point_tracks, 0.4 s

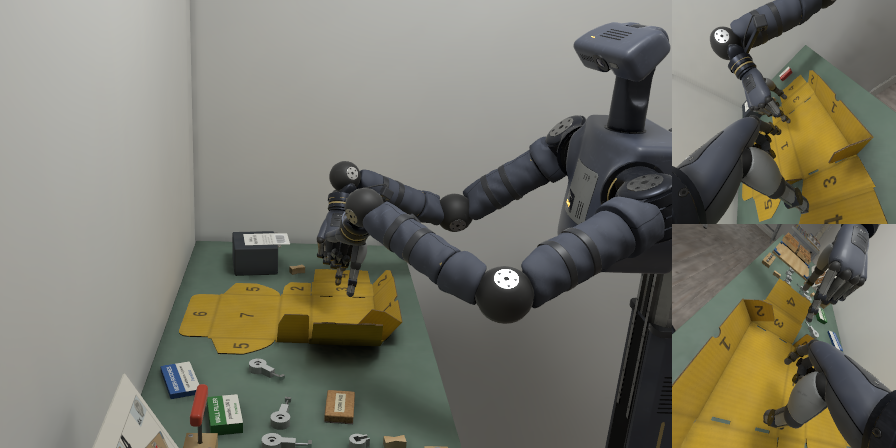R 12 109 1799, -4 94 35, -15 34 -93, 52, tips 15 1 124, 15 93 125, 6 43 74, -10 40 66, -21 39 60. L 22 112 1620, -17 92 35, 12 37 -92, 72, tips 15 12 123, 15 -106 124, 6 -44 74, -10 -40 66, -21 -39 60. Base. Camera 1678, 4 -94 -35
0: (342.5, 221.5, 1.757)
1: (342.3, 264.4, 1.833)
2: (337.7, 276.9, 1.766)
3: (0.015, 0.001, 0.124)
4: (0.015, 0.093, 0.125)
5: (0.006, 0.043, 0.074)
6: (-0.010, 0.040, 0.066)
7: (-0.021, 0.039, 0.060)
10: (356.2, 223.6, 1.578)
11: (348.7, 287.1, 1.578)
12: (342.9, 267.6, 1.662)
13: (0.015, 0.012, 0.123)
14: (0.015, -0.106, 0.124)
15: (0.006, -0.044, 0.074)
16: (-0.010, -0.040, 0.066)
17: (-0.021, -0.039, 0.060)
base: (0.000, 0.000, 0.000)

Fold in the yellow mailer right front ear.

0: (346.9, 220.0, 1.763)
1: (347.2, 262.7, 1.839)
2: (341.5, 275.2, 1.772)
5: (0.006, 0.044, 0.075)
6: (-0.010, 0.040, 0.067)
7: (-0.021, 0.039, 0.059)
10: (356.9, 221.1, 1.585)
11: (349.2, 284.2, 1.586)
12: (343.5, 264.9, 1.670)
15: (0.006, -0.043, 0.074)
